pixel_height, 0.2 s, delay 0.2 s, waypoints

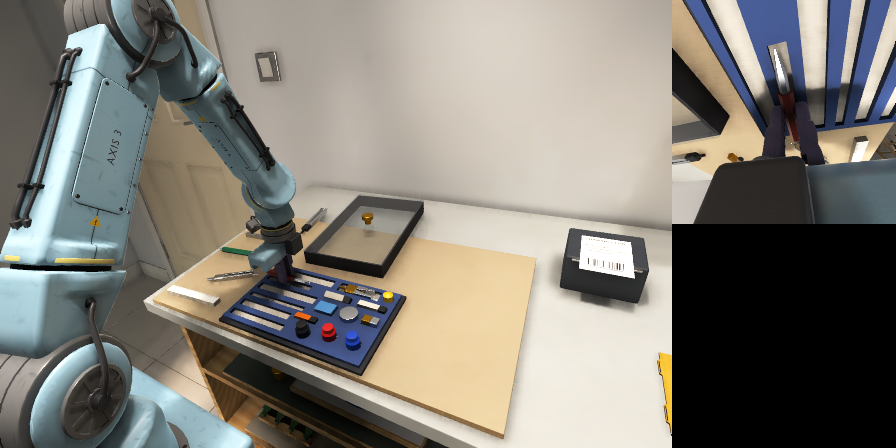R -159 450 644, 0 100 0, -50 0 -87, 12. Base. Camera 499, -6 48 88, 99 12 0

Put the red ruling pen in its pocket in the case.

R287270050500500500488 B500500500
